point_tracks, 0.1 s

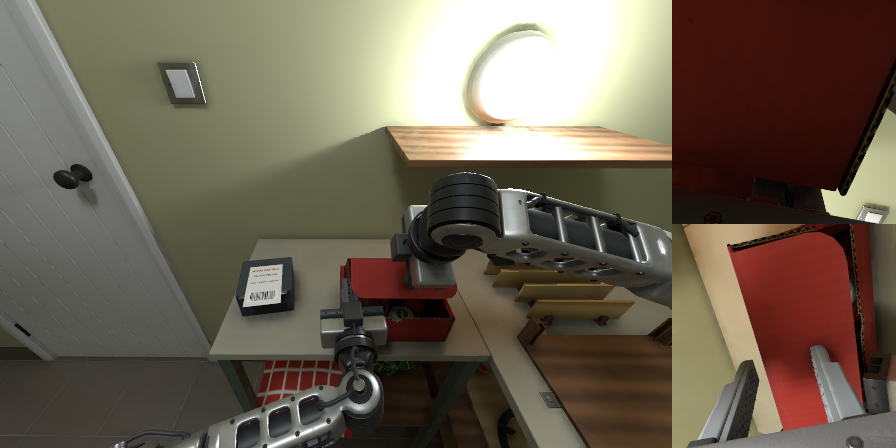R 126 72 434, 1 40 91, -1 91 -40, 43. L 25 128 513, -4 -54 84, -100 6 -1, 2. Base. Camera 1296, 0 -83 -56
0: (430.0, 240.9, 0.325)
1: (404.7, 246.8, 0.447)
2: (408.7, 282.1, 0.422)
10: (353.1, 338.4, 0.413)
11: (341.9, 284.9, 0.513)
12: (352.6, 284.2, 0.513)
base: (0.000, 0.000, 0.000)

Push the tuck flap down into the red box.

0: (424.3, 241.6, 0.348)
1: (401.9, 250.2, 0.470)
2: (406.0, 284.0, 0.441)
10: (353.4, 336.5, 0.412)
11: (342.4, 283.9, 0.514)
12: (352.0, 283.3, 0.514)
